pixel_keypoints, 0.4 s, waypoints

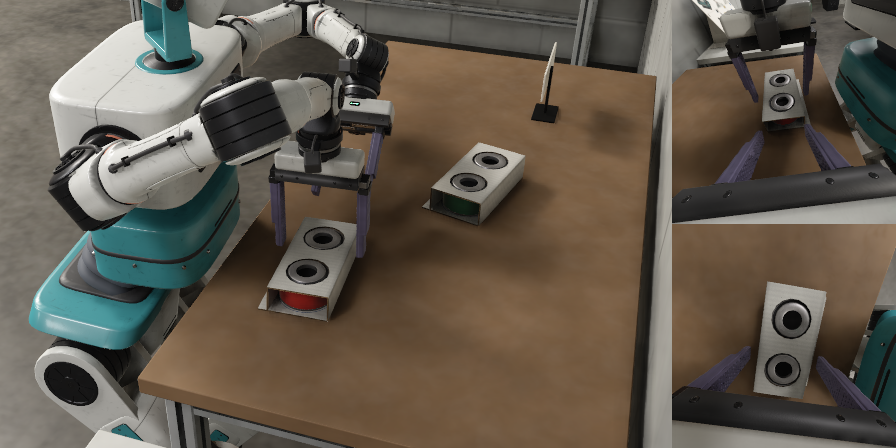R -25 29 1421, 0 83 56, -97 -14 20, 121. L 8 -57 1519, -18 95 -26, -97 -13 20, 75. Base. Camera 872, 1 -83 -56

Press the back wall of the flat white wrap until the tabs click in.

R483359467527471468441453468 L518308488469397490544411485 B500500500
